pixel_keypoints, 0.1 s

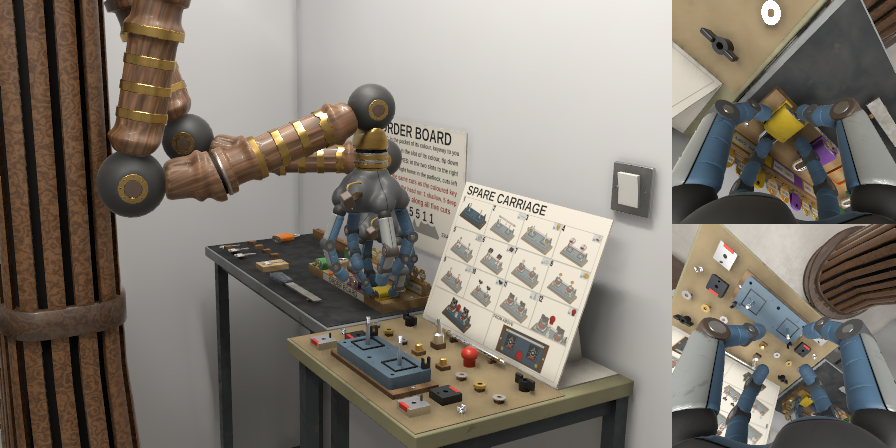R 59 79 1488, 0 97 23, -38 -21 90, 78, tips 0 -49 179, 49 0 179, 0 48 179, -48 0 179. L 104 134 1851, 2 97 23, -87 13 -47, 59, tips 0 38 179, 37 0 178, -1 -40 179, -38 0 179. Base. Camera 598, 0 -97 -23

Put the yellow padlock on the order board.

R533466500545576498520553502t500500500i500500500m500500500r500500500 L545501502531583502558576501t500500500i501500500m500502500r500500500 B500500500
